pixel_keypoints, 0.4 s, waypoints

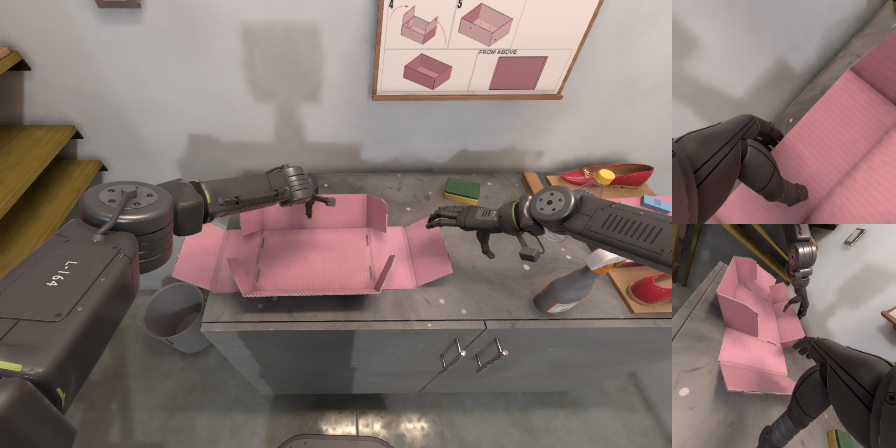R 267 41 679, -11 57 81, -86 -47 21, 81, tips 13 -31 89, 18 110 90, 3 110 91, -11 111 87, -26 105 69. L -64 -52 811, 1 57 82, -11 82 -56, 57, tips 13 -5 104, 17 -75 105, 4 -74 105, -10 -75 102, -24 -78 90. Base. Head 2 51. Camera 1467, 0 -62 -78

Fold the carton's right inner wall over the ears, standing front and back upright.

R660496470651569460613521490t500500500i500500500m500500500r500500500l500499501 L471421500474484505477455495t500494500i500508500m500508500r500508500l501510502 B500500500 E500500
